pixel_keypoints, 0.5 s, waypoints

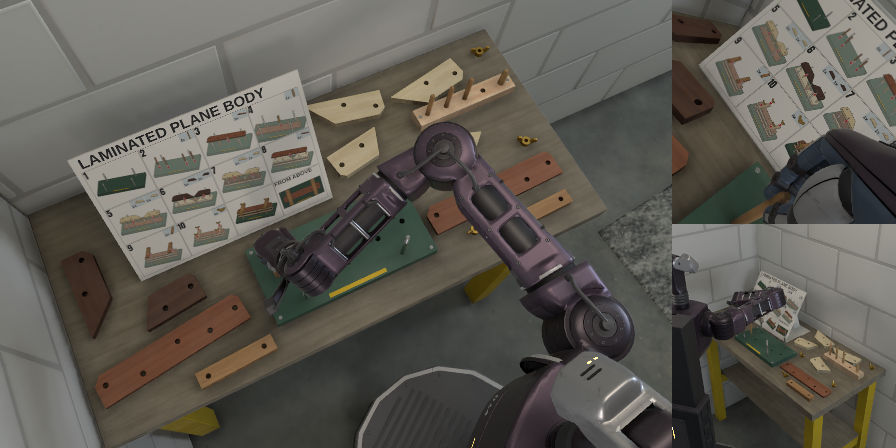R -113 71 1120, -1 35 94, -66 -71 26, 1, tips 12 32 105, 21 46 106, 5 45 106, -9 35 49, -18 34 44. Base. Camera 1177, 1 -35 -94

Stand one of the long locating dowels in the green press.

R436531502442565503436555501t501507498i498495498m500497498r500500500l500500501
